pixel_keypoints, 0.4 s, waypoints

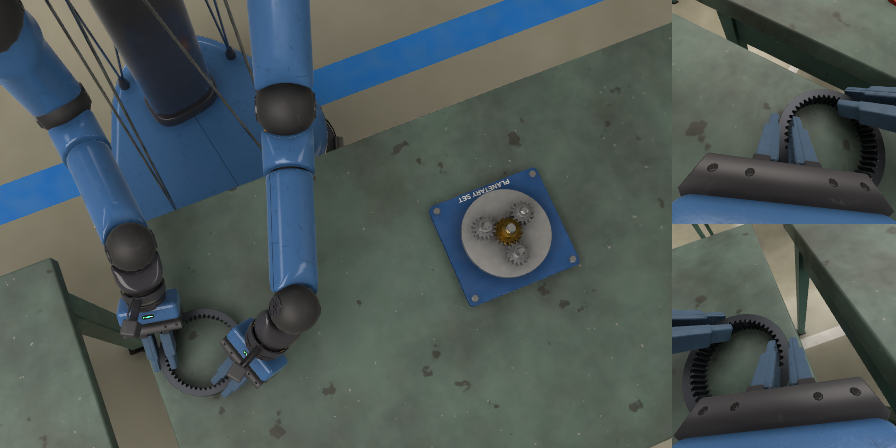R -286 227 1341, 13 86 49, -98 18 -6, 17. L -183 263 1334, -54 61 58, -65 -74 17, 17. Base. Camera 1387, 1 -23 -97

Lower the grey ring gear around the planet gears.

R319604470344692471331695471 L437664469397718470405731472 B500500500
